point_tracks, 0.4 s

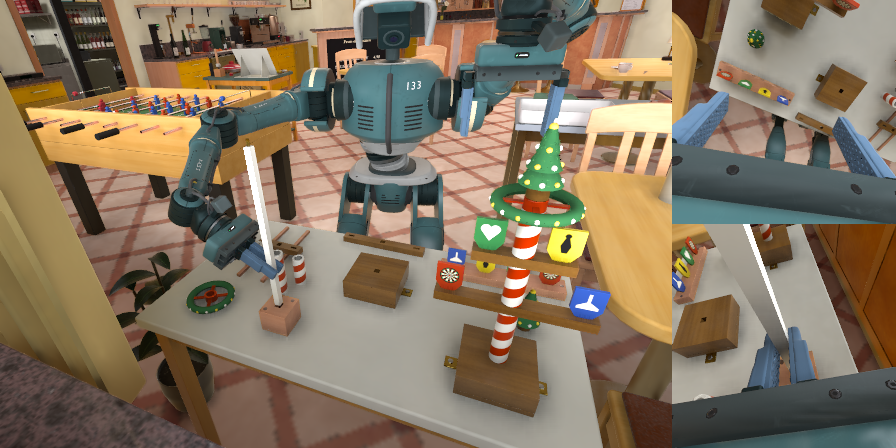R -119 86 691, 82 57 -7, -39 47 -79, 11. L 266 -152 573, 5 87 49, -98 -5 19, 110. Base. Camera 550, -5 -87 -49
0: (222.1, 232.0, 0.699)
1: (276.7, 263.4, 0.703)
2: (268.1, 272.7, 0.679)
10: (518.8, 42.1, 0.514)
11: (460.6, 126.8, 0.586)
12: (548.8, 126.8, 0.561)
base: (0.000, 0.000, 0.000)

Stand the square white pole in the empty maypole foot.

0: (239.4, 217.6, 0.709)
1: (288.7, 252.8, 0.692)
2: (281.9, 258.3, 0.677)
10: (518.8, 42.1, 0.514)
11: (460.7, 126.8, 0.586)
12: (548.8, 126.8, 0.561)
